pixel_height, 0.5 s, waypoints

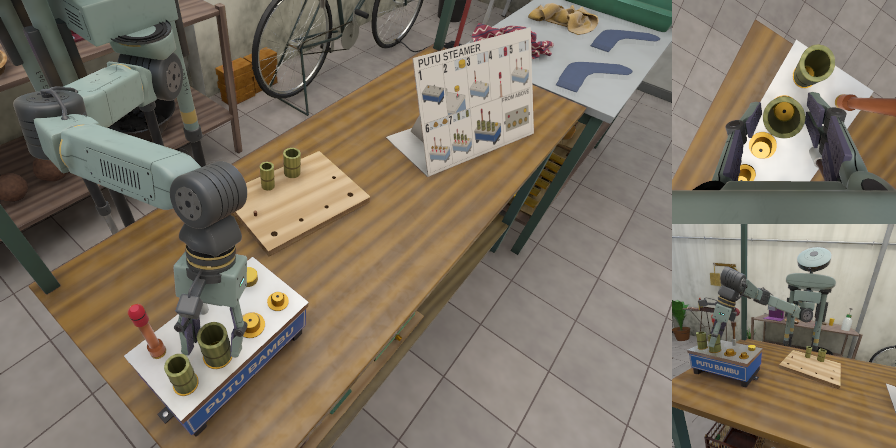R -143 612 296, -6 94 -32, -99 0 17, 57. Base. Camera 781, 5 75 66, 100 -7 0

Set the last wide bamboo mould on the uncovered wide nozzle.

R210289259500490500508 B500500500
